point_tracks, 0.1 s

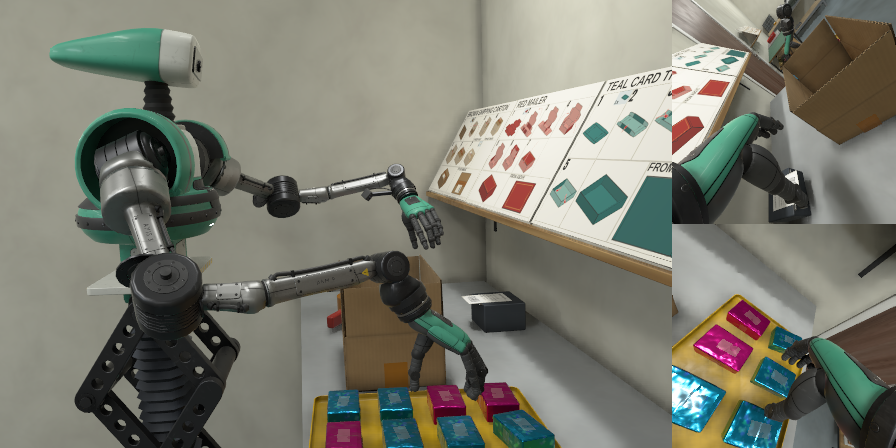R 174 264 917, -5 99 15, 100 6 -3, 74, tips 15 3 125, 21 91 125, 4 92 125, -12 93 121, -27 94 107. L 225 55 1480, 27 96 -1, -14 5 99, 96, tips 15 12 123, 21 -106 124, 4 -107 125, -13 -107 122, -28 -104 102. Base. Camera 503, -6 -99 -14
0: (447.3, 313.5, 0.899)
1: (412.6, 382.2, 0.918)
2: (470.0, 386.0, 0.915)
3: (0.015, 0.003, 0.125)
4: (0.021, 0.091, 0.125)
5: (0.004, 0.092, 0.125)
6: (-0.012, 0.093, 0.121)
7: (-0.027, 0.094, 0.107)
10: (408.0, 200.1, 1.481)
11: (414.0, 244.0, 1.538)
12: (426.8, 243.5, 1.423)
13: (0.015, 0.012, 0.123)
14: (0.021, -0.106, 0.124)
15: (0.004, -0.107, 0.125)
16: (-0.013, -0.107, 0.122)
17: (-0.028, -0.104, 0.102)
base: (0.000, 0.000, 0.000)

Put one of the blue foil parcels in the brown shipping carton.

0: (458.8, 326.6, 0.897)
1: (427.8, 396.0, 0.915)
2: (479.8, 399.0, 0.912)
3: (0.015, 0.012, 0.125)
4: (0.021, 0.086, 0.125)
5: (0.004, 0.089, 0.125)
7: (-0.027, 0.094, 0.108)
10: (407.9, 200.0, 1.481)
11: (414.0, 243.9, 1.538)
12: (426.7, 243.5, 1.423)
17: (-0.029, -0.105, 0.102)
